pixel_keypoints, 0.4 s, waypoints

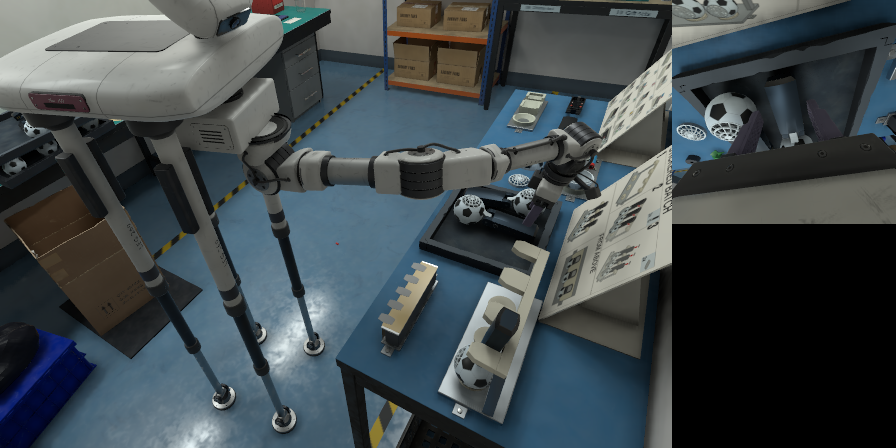R 497 -28 1045, -10 66 74, -52 60 -61, 63. Base. Camera 1631, -10 -74 -66

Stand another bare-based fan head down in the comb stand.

R712460538693493534686523536 B500500500
